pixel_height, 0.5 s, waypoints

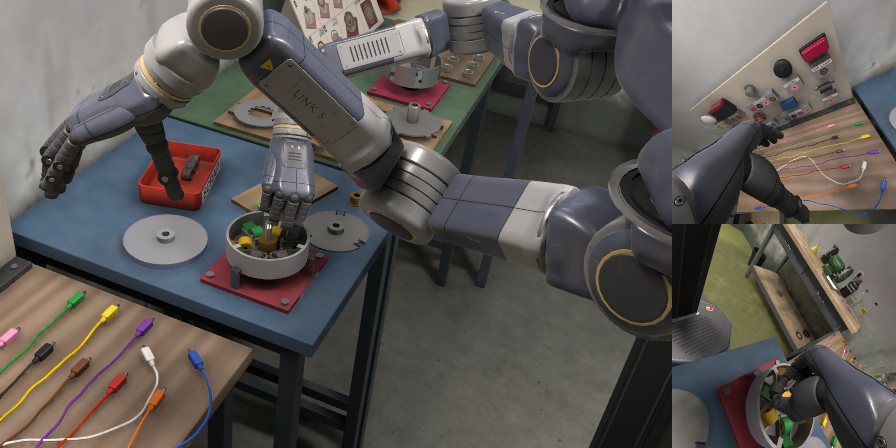R -3 717 982, -12 99 -2, 12 0 -99, 6, tips 15 32 125, 15 62 126, 7 44 71, -10 41 63, -22 40 57. L -184 465 693, 0 100 0, 100 0 -8, 96, tips 15 12 123, 21 -106 124, 4 -106 125, -13 -107 122, -28 -104 102. Base. Camera 803, 6 58 81, 100 -9 0

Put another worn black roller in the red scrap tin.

R264184130499541498494t501505499i501494499m500500498r500500499l500500499 L118182337500500500500 B500500500
